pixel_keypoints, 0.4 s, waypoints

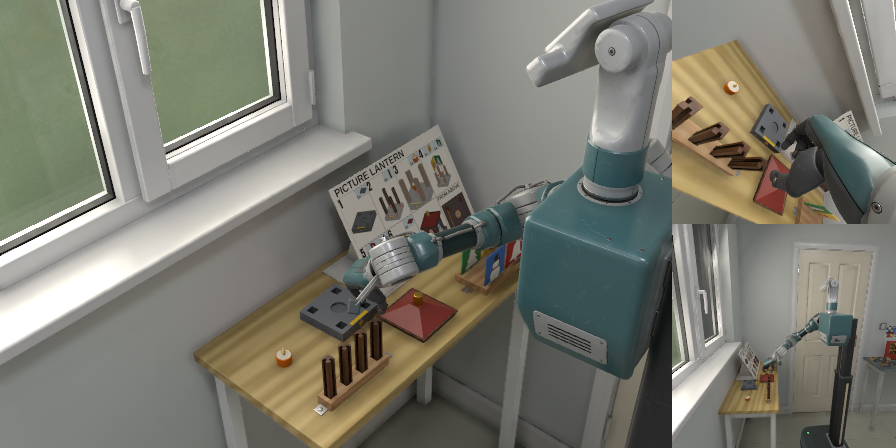R 70 159 1567, 28 62 73, -72 -37 59, 21, tips 15 21 124, 15 72 125, 6 43 75, -10 40 66, -21 39 59. Base. Camera 1192, -5 -82 -57

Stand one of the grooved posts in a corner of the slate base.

R523597519547654517529638519t500500500i500500500m501500500r500500499l500500500 B500500500
